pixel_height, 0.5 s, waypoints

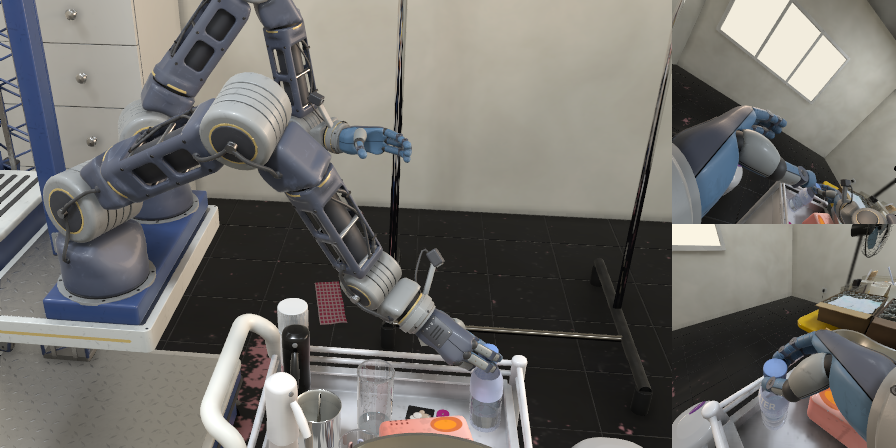R 233 741 945, 71 64 28, 36 0 -93, 23, tips 14 19 104, 20 55 105, 5 55 105, -8 36 47. L 89 549 1297, 28 0 -96, -96 3 -28, 71, tips 12 2 105, 18 -82 105, 3 -82 105, -11 -82 102. Camera 913, 0 48 88, 100 0 0

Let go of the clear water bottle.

R485363153500500500485t501532487i498483494m499484493r500500500 L384149364500500500501t500500500i500500500m500500500r500499500
